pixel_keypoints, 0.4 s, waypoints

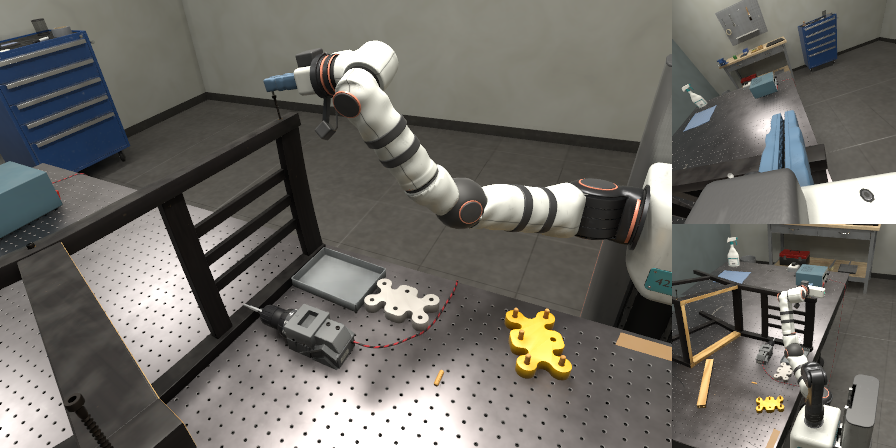R -112 -251 796, -80 -9 59, 55 -49 67, 3. Camera 627, -10 -82 -56

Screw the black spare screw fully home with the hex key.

R492277510434294503440289499
